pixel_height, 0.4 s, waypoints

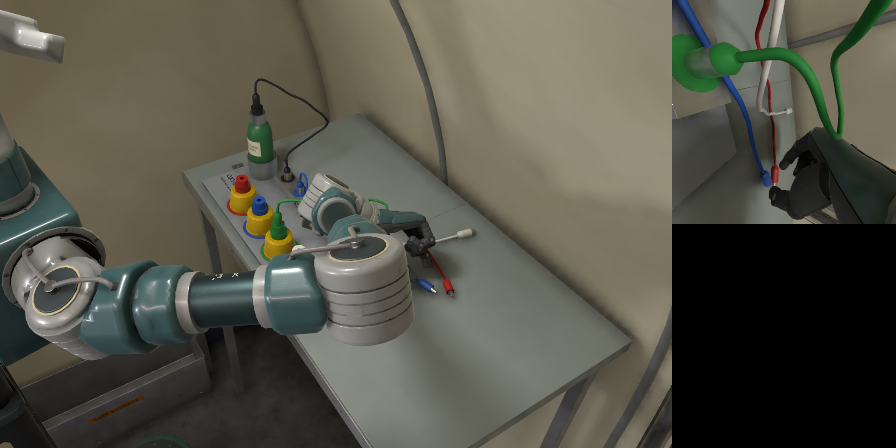R 145 752 714, 51 74 -43, 66 -2 75, 13, tips 15 27 124, 15 67 125, 6 44 74, -10 40 66, -21 39 60. Base. Camera 794, 0 67 74, 100 0 0

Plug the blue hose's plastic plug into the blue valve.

R422281013504493505501t500500500i500500500m500500500r500500499l499500499 B500500500
